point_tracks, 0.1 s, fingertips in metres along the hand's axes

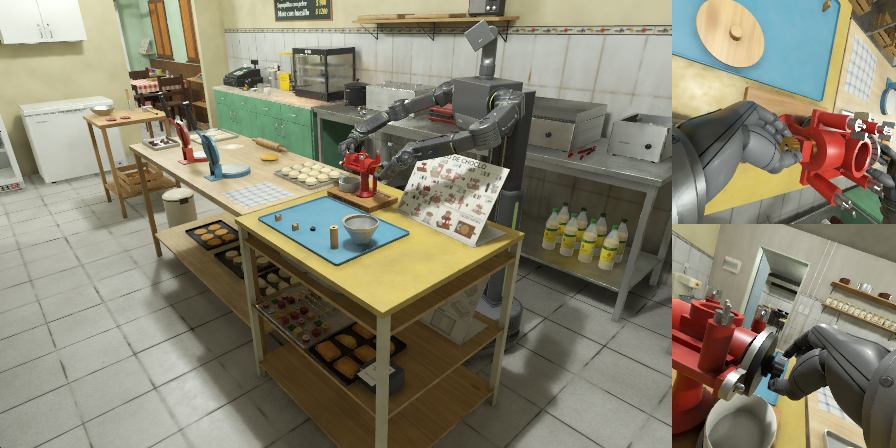R 50 -301 2056, -6 97 -24, -68 -21 -70, 16, tips 13 20 104, 13 59 105, 6 38 53, -9 36 47, -18 35 43. L 184 -231 1901, -32 -21 92, 41 -91 -7, 19, tips 17 -23 104, 19 -55 105, 4 -55 105, -9 -36 47, -18 -35 43. Base. Camera 765, -3 -91 -42
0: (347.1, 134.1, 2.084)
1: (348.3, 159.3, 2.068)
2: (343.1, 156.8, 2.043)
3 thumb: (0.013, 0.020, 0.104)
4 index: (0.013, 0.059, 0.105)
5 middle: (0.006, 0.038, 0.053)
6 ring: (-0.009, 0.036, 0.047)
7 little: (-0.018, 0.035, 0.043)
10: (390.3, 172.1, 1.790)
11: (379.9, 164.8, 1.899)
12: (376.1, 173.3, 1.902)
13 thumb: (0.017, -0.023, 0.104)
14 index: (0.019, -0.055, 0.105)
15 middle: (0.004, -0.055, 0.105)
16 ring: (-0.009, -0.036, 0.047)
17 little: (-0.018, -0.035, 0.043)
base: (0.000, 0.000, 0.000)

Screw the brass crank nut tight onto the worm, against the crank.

0: (347.0, 134.1, 2.084)
1: (347.2, 158.7, 2.063)
2: (344.3, 157.3, 2.049)
3 thumb: (0.018, 0.057, 0.087)
4 index: (0.019, 0.021, 0.085)
7 little: (-0.018, 0.035, 0.042)
10: (390.2, 172.1, 1.790)
11: (379.1, 166.6, 1.900)
12: (376.7, 171.8, 1.902)
13 thumb: (0.012, -0.058, 0.087)
14 index: (0.017, -0.037, 0.098)
15 middle: (0.004, -0.038, 0.097)
16 ring: (-0.009, -0.036, 0.046)
17 little: (-0.018, -0.036, 0.043)
